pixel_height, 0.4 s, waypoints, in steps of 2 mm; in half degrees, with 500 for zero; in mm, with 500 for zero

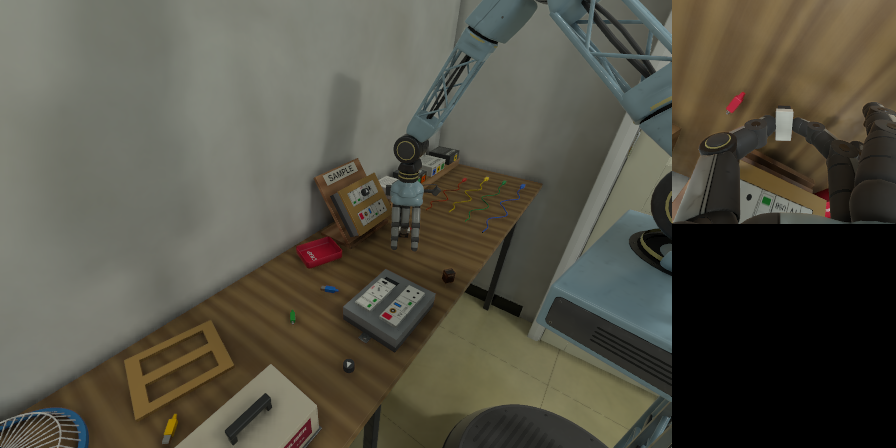R 214 583 910, 1 100 0, -14 0 -99, 17, tips 0 -22 175, 30 108 170, 0 19 177, -30 108 171. Camera 1431, -1 53 85, 100 2 0

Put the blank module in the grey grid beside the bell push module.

R418221442500542500485t500508497i500491505m500487495r500495503
